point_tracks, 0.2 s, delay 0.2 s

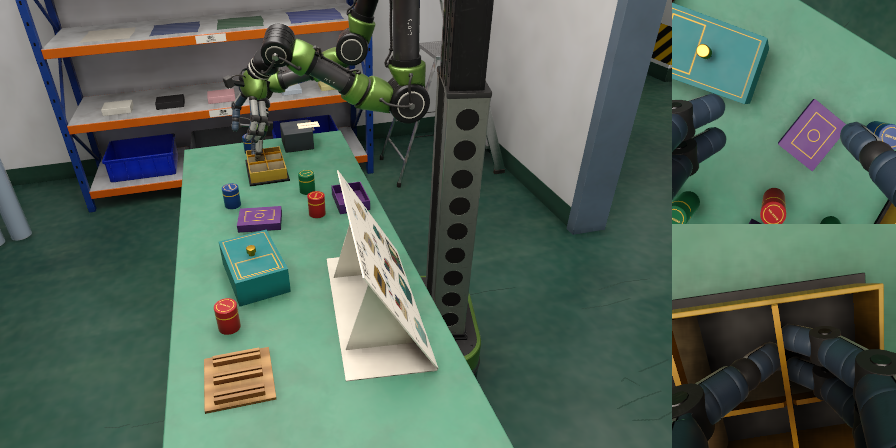R -278 -239 1897, -14 81 57, -17 -59 79, 0, tips 0 -9 144, 12 6 146, -12 7 146. L -233 -236 1361, -26 91 32, -60 -41 69, 72, tips 0 45 145, 12 -44 147, -12 -44 147. Base. Camera 867, -5 -84 -54
0: (258.3, 123.9, 1.829)
1: (256.4, 156.5, 1.889)
2: (256.0, 153.7, 1.905)
3: (0.000, -0.009, 0.144)
4: (0.012, 0.006, 0.146)
5: (-0.012, 0.007, 0.146)
10: (252.8, 82.3, 1.324)
11: (234.4, 124.4, 1.393)
12: (251.8, 134.8, 1.330)
13: (0.000, 0.045, 0.145)
14: (0.012, -0.044, 0.147)
15: (-0.012, -0.044, 0.147)
base: (0.000, 0.000, 0.000)

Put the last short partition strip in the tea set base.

0: (258.5, 124.4, 1.830)
1: (256.6, 157.1, 1.889)
2: (256.2, 153.9, 1.908)
3: (0.000, -0.012, 0.144)
4: (0.012, 0.009, 0.146)
5: (-0.012, 0.010, 0.146)
10: (252.8, 82.2, 1.324)
11: (234.4, 124.4, 1.393)
12: (251.9, 134.8, 1.330)
13: (0.000, 0.046, 0.146)
